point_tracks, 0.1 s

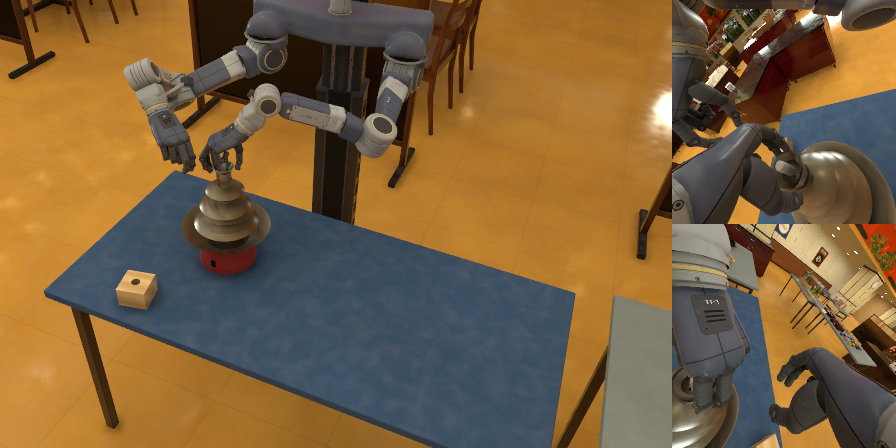R -386 -153 1615, 5 80 59, 58 46 -67, 33, tips 15 23 124, 23 70 125, 6 71 125, -10 41 66, -22 39 60. L -306 -157 1724, -9 77 63, 98 -4 20, 58, tips 15 -9 124, 24 -81 125, 6 -81 126, -9 -40 63, -21 -40 57. Base. Camera 1338, 6 -76 -64
0: (173.2, 120.1, 1.544)
1: (178.3, 158.5, 1.633)
2: (187.1, 166.8, 1.597)
3: (0.015, 0.023, 0.124)
4: (0.023, 0.070, 0.125)
5: (0.006, 0.071, 0.125)
6: (-0.010, 0.041, 0.066)
7: (-0.022, 0.039, 0.060)
10: (221.3, 126.7, 1.648)
11: (236.6, 164.6, 1.731)
12: (207.5, 165.3, 1.716)
13: (0.015, -0.009, 0.124)
14: (0.024, -0.081, 0.125)
15: (0.006, -0.081, 0.126)
16: (-0.009, -0.040, 0.063)
17: (-0.021, -0.040, 0.057)
base: (0.000, 0.000, 0.000)

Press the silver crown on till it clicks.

0: (173.2, 120.2, 1.544)
1: (178.3, 158.6, 1.633)
2: (187.1, 166.9, 1.597)
3: (0.016, 0.023, 0.124)
5: (0.006, 0.070, 0.125)
6: (-0.010, 0.041, 0.065)
7: (-0.021, 0.039, 0.059)
10: (221.0, 122.5, 1.640)
11: (239.8, 160.8, 1.725)
12: (203.8, 161.6, 1.706)
13: (0.015, -0.001, 0.124)
14: (0.024, -0.093, 0.125)
15: (0.006, -0.092, 0.126)
16: (-0.009, -0.040, 0.065)
17: (-0.021, -0.040, 0.058)
